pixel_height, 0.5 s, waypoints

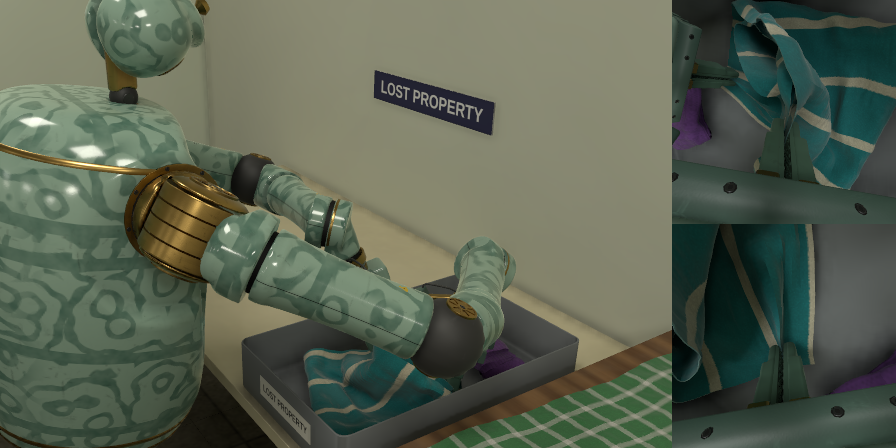R 196 685 1035, -17 99 0, 0 0 100, 2. L 67 606 1027, 35 94 -1, -92 34 -22, 3. Base. Camera 704, 0 37 93, 100 -1 0

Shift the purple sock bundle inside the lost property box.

R440372023500488500503 L373340098500500500498 B500500500
